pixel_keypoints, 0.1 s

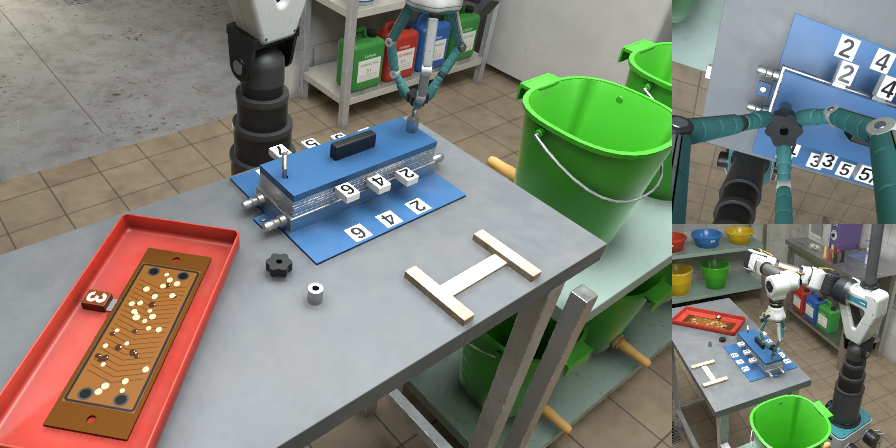R 130 -203 978, -7 77 64, -90 23 -37, 25, tips 0 -19 198, 17 9 198, -16 9 198. Base. Camera 587, 7 -77 -63

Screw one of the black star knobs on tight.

R591206503587312500571317506t500515495i479487491m521487492 B500500500
